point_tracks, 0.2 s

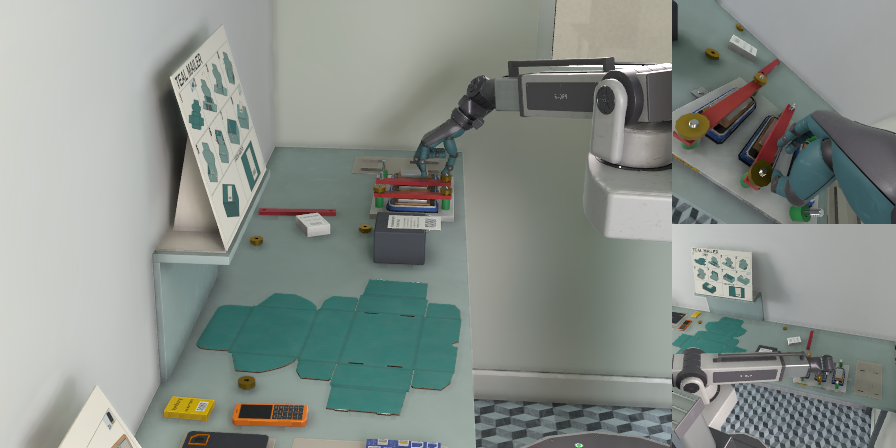R 249 -129 2714, 0 93 36, -100 -3 9, 34, tips 13 28 120, 24 77 123, 6 77 123, -9 32 79, -18 32 70. Base. Camera 941, 0 -93 -37
0: (436.6, 124.5, 2.671)
1: (445.9, 171.4, 2.712)
2: (424.1, 170.7, 2.716)
3: (0.013, 0.028, 0.120)
4: (0.024, 0.077, 0.123)
5: (0.006, 0.077, 0.123)
6: (-0.009, 0.032, 0.079)
7: (-0.018, 0.032, 0.070)
base: (0.000, 0.000, 0.000)

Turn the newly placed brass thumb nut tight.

0: (443.2, 126.7, 2.655)
1: (454.7, 173.9, 2.696)
2: (428.1, 173.1, 2.701)
3: (0.011, 0.016, 0.122)
4: (0.024, 0.076, 0.123)
6: (-0.009, 0.031, 0.078)
7: (-0.018, 0.033, 0.071)
